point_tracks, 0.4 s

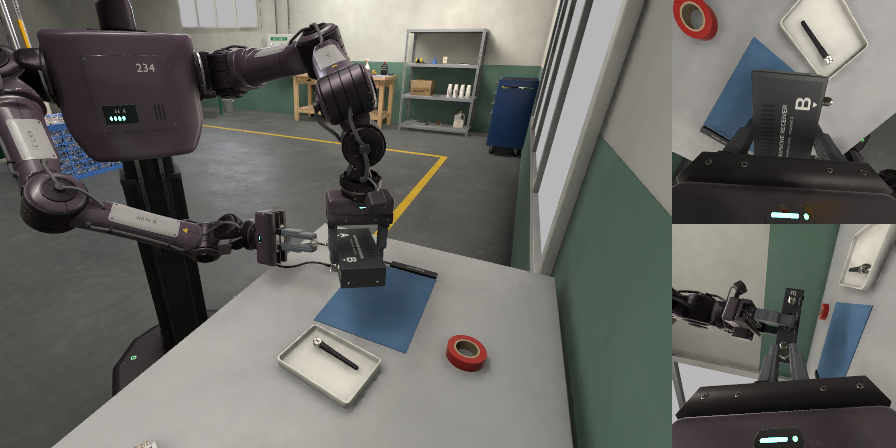R -53 37 696, 88 9 -47, 1 98 19, 14. L 38 57 644, -2 89 46, -99 3 -10, 75. Camera 457, 1 -90 -44
0: (261.6, 235.0, 0.753)
1: (308.3, 233.0, 0.692)
2: (308.7, 249.6, 0.699)
10: (358.7, 193.3, 0.589)
11: (329.8, 254.9, 0.639)
12: (380.7, 252.7, 0.649)

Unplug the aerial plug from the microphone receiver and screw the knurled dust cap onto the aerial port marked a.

0: (265.1, 235.6, 0.744)
1: (312.8, 237.2, 0.685)
2: (312.9, 247.1, 0.688)
10: (358.7, 192.6, 0.589)
11: (332.5, 254.1, 0.639)
12: (378.0, 252.2, 0.648)
